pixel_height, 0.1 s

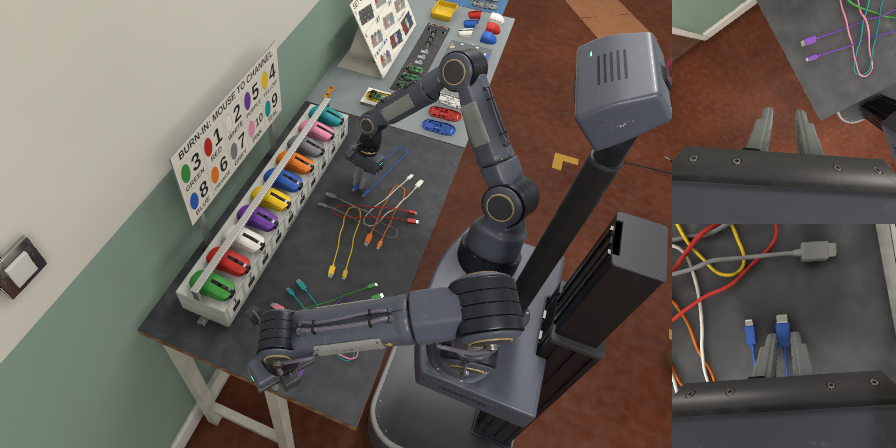R 97 1173 1072, -14 97 -18, -79 0 62, 15. L -84 953 358, -5 100 7, 85 0 53, 26. Base. Camera 1187, 2 79 61, 100 -2 0

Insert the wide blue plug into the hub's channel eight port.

R359176036500501500485 L281378234 B500500500
